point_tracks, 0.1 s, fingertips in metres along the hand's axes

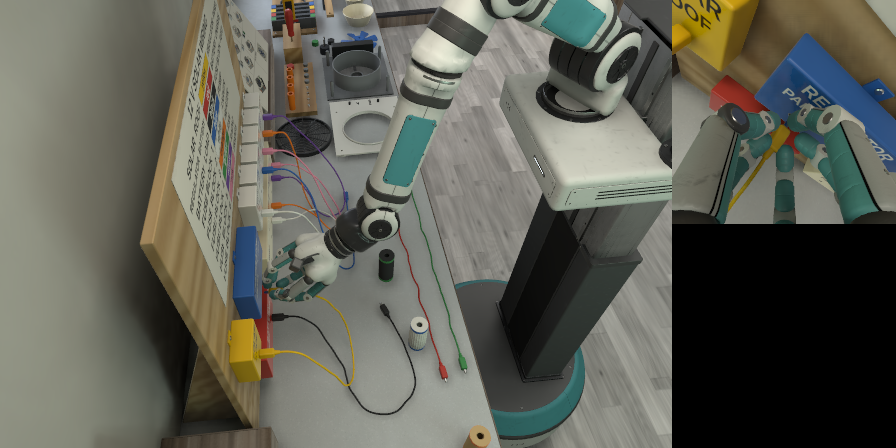R -114 120 953, -74 54 40, 2 -58 81, 22, tips 0 -19 147, 18 -6 146, 11 15 146, -11 17 147, -18 -7 147. Base. Camera 1059, -5 -65 -76
0: (321.6, 253.3, 0.905)
1: (275.1, 292.6, 0.936)
2: (277.6, 277.6, 0.971)
3 thumb: (0.000, -0.019, 0.147)
4 index: (0.018, -0.006, 0.146)
5 middle: (0.011, 0.015, 0.146)
6 ring: (-0.011, 0.017, 0.147)
7 little: (-0.018, -0.007, 0.147)
base: (0.000, 0.000, 0.000)

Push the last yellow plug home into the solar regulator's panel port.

0: (317.7, 253.4, 0.904)
1: (271.3, 292.4, 0.936)
2: (273.8, 278.2, 0.969)
4 index: (0.018, -0.006, 0.147)
5 middle: (0.011, 0.015, 0.147)
6 ring: (-0.016, 0.000, 0.141)
7 little: (-0.009, 0.008, 0.140)
